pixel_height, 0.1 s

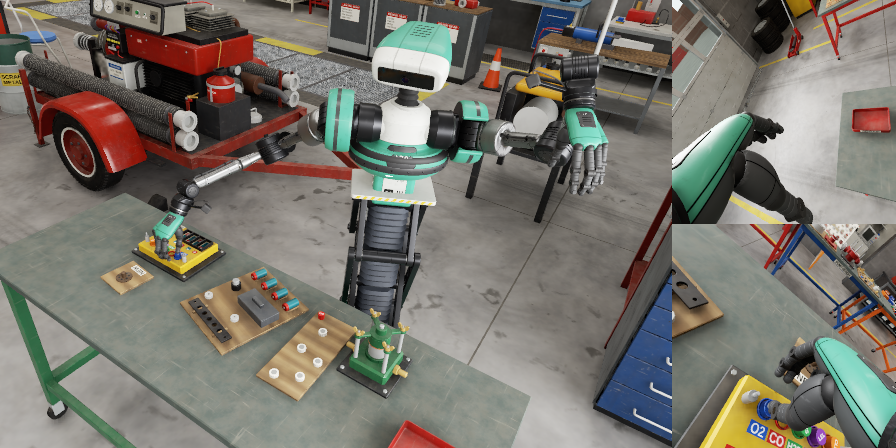R -464 1026 1313, 0 100 0, -55 0 -83, 29, tips 14 24 125, 24 68 126, 7 68 126, -10 40 66, -21 39 59. L 518 461 938, -1 100 0, -7 0 100, 96, tips 15 12 123, 21 -106 124, 4 -106 125, -13 -107 122, -28 -104 102. Base. Camera 1103, 4 55 83, 100 -7 0

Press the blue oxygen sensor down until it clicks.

R172256060500500500496t502504500i500501500m500500500r500500500l500500500 L561174643500500500500 B500500500
